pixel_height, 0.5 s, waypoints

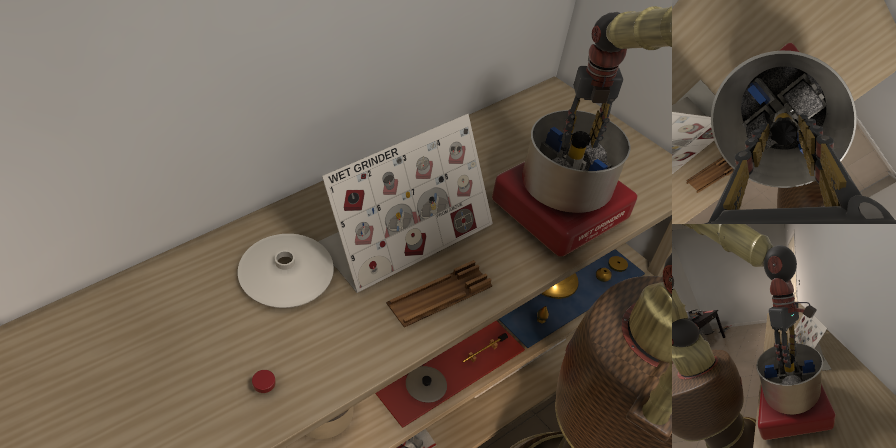R 579 1100 1334, 0 100 0, 100 0 -6, 48. Base. Camera 1360, 0 73 69, 100 1 0

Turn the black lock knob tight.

R581134260500499500485 B499501500
